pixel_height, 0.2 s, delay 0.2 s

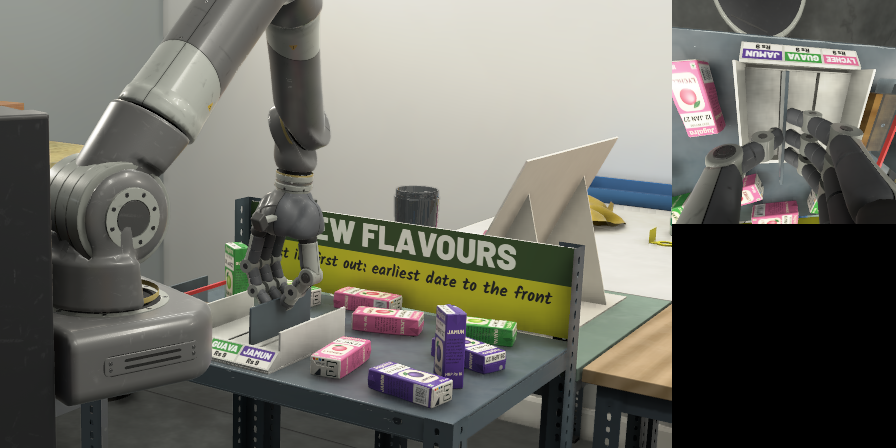R -74 471 1756, -8 100 5, -84 -10 54, 0, tips 0 -12 175, 30 10 177, 0 10 177, -30 10 177. Base. Camera 560, 1 20 98, 100 -3 0

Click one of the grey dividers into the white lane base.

R281301076500500499500t500520490i500489496m500489496r500489496 B500500500
